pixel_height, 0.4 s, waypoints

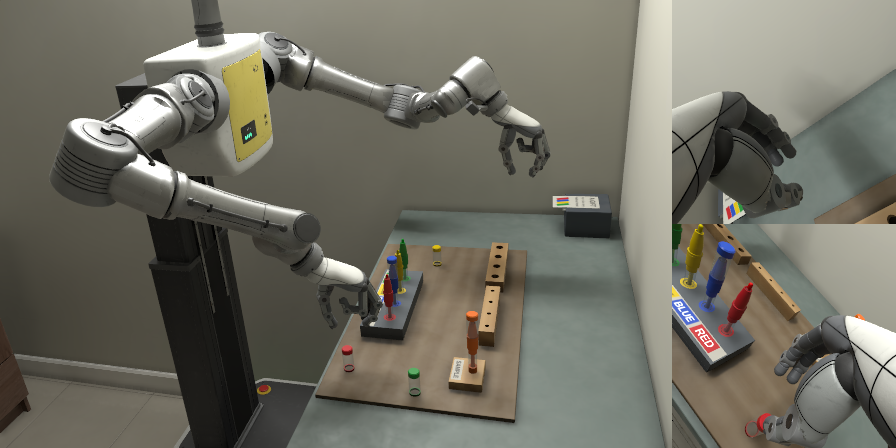R -41 680 1037, 0 100 0, 100 0 8, 45, tips 14 20 134, 26 81 135, 6 82 135, -11 44 71. L 370 535 1366, 0 100 0, -96 0 28, 28, tips 15 -29 134, 26 -72 136, 7 -73 135, -11 -44 71. Camera 793, -4 42 91, 100 10 0

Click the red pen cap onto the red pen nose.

R344335087500503501501t500500500i500499500m500501500r500500499 L521168258500500500501t500500500i500500500m500501499r500500500
